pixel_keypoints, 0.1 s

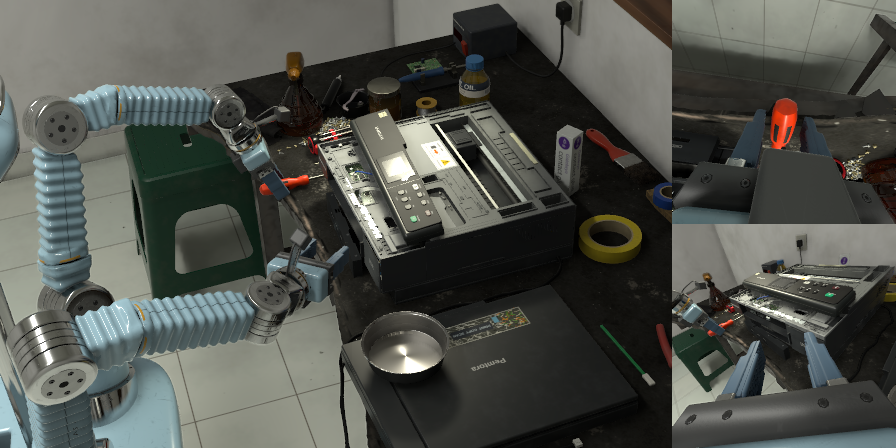R -15 47 1786, 42 -37 83, 91 20 -37, 48. L -117 -80 2200, 44 64 63, -25 -59 77, 44. Camera 1298, -7 -79 -62

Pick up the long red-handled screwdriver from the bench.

R457587500 L413380500438427500445453500
